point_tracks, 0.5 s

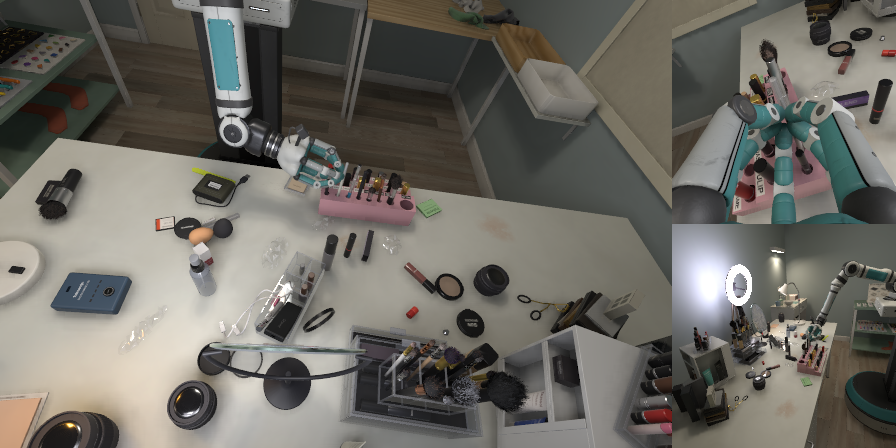R 6 -121 748, 90 37 21, -42 73 53, 6, tips 0 -12 145, 12 -3 146, 7 9 144, -6 8 144, -9 -4 144. Base. Camera 661, 14 -59 -80
0: (291.3, 152.1, 0.723)
1: (339.8, 168.5, 0.741)
2: (335.3, 177.2, 0.755)
3: (0.000, -0.012, 0.145)
4: (0.012, -0.003, 0.146)
5: (0.007, 0.009, 0.144)
6: (-0.006, 0.008, 0.144)
7: (-0.009, -0.004, 0.144)
base: (0.000, 0.000, 0.000)

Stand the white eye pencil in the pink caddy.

0: (291.4, 152.9, 0.725)
1: (340.6, 167.8, 0.741)
2: (334.2, 179.8, 0.760)
3: (0.000, -0.018, 0.146)
4: (0.018, -0.006, 0.146)
5: (0.011, 0.014, 0.146)
6: (-0.010, 0.015, 0.145)
7: (-0.017, -0.006, 0.146)
